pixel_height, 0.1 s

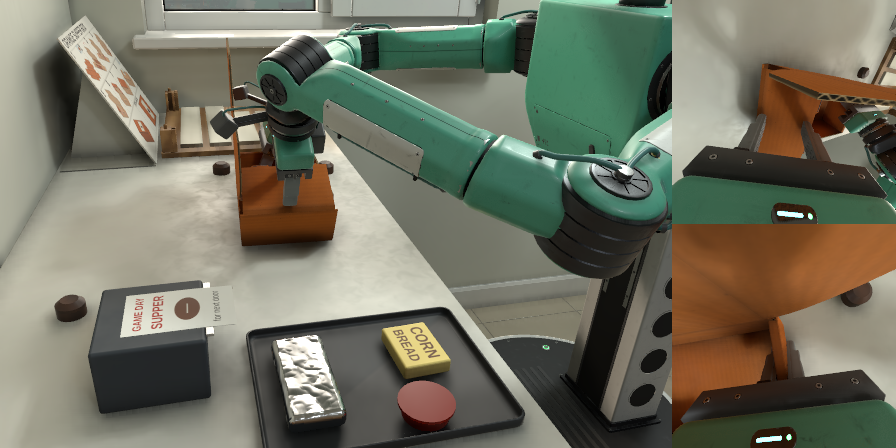R -144 398 1014, -41 91 -7, -19 -2 98, 9. L -65 311 790, -10 86 50, -18 -51 84, 52. Base. Camera 421, 1 43 90, 100 -2 0

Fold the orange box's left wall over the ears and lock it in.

R255187008503501500498 L284181101497500499501 B500500500
